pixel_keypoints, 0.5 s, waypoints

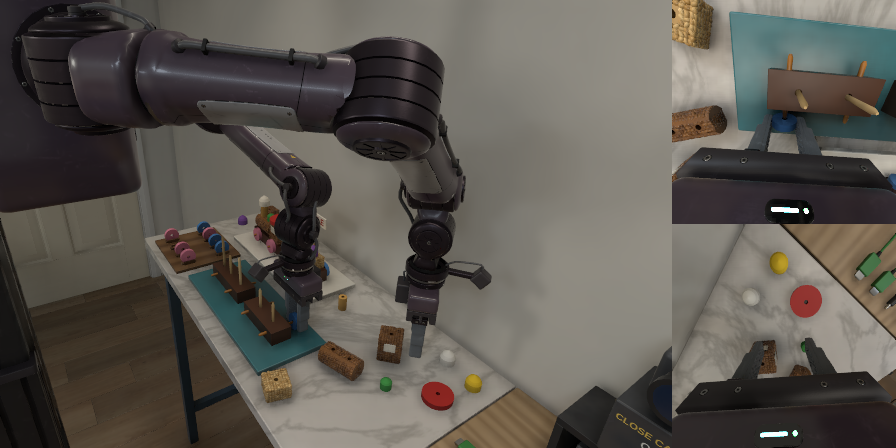R 143 201 791, -4 90 43, -21 41 -89, 57. L -79 194 908, -4 90 43, -57 -38 73, 32. Base. Camera 604, 4 -90 -43

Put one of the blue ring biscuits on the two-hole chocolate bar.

R588582500 L455568493449635491461653496 B500500500
